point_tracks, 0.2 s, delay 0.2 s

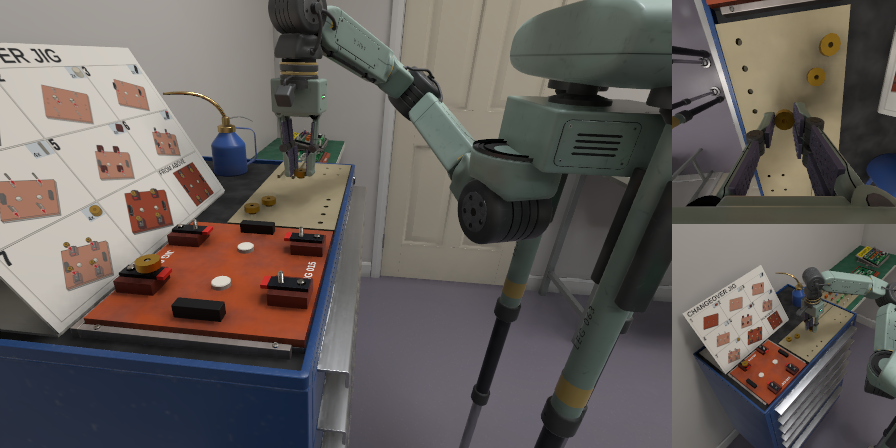R -65 -109 651, -2 90 43, -97 -12 20, 23. Base. Camera 260, 3 -90 -43
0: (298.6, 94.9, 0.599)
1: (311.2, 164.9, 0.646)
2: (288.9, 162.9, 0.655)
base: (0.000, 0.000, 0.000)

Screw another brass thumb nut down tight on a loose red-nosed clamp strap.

0: (266.0, 86.0, 0.535)
1: (280.0, 162.2, 0.594)
2: (260.5, 164.7, 0.578)
